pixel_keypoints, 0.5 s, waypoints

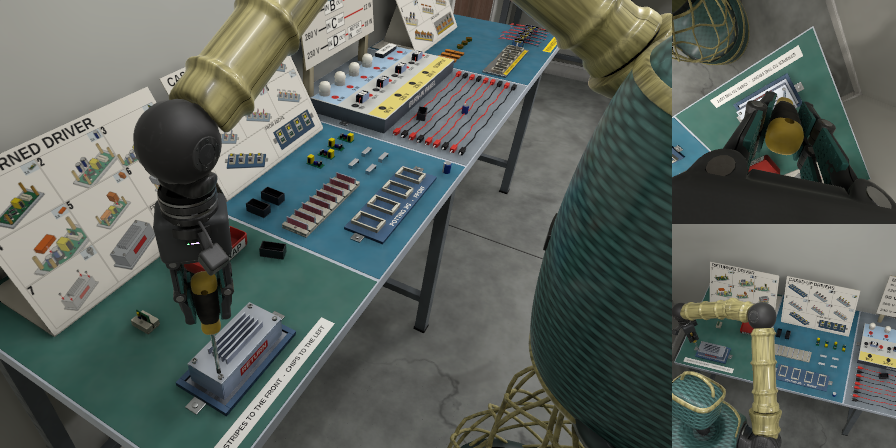R -169 97 681, -3 79 62, -97 12 -19, 31. Base. Camera 726, 3 -78 -62

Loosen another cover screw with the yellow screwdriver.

R360508504390610503355618505 B500500500
